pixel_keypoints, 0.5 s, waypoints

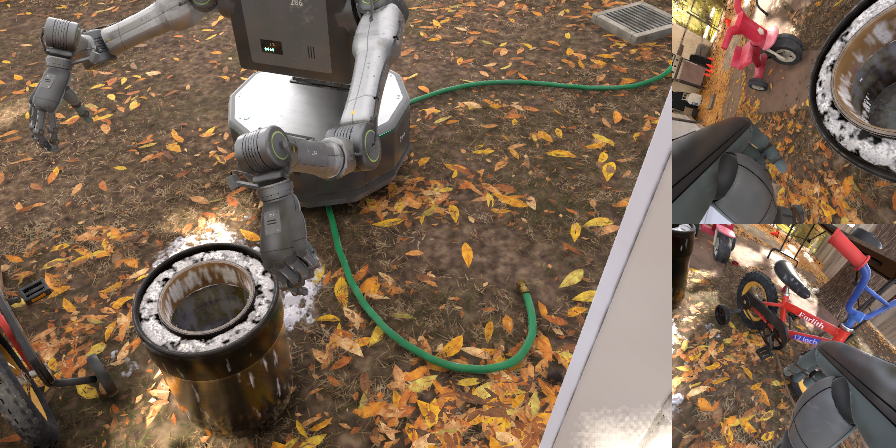R -708 -246 1524, 7 73 68, -40 65 -65, 114, tips 18 -13 147, 25 124 148, 5 125 149, -15 125 145, -33 123 122. L -56 94 1068, 49 59 65, 19 -79 58, 29, tips 18 -24 148, 18 -89 149, 7 -52 89, -12 -48 78, -26 -46 71. Camera 1205, -7 -73 -68

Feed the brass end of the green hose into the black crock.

R217302500252341500217382500 L500559551537592540536614548t500493499i501510499m500500499r500500499l500500500
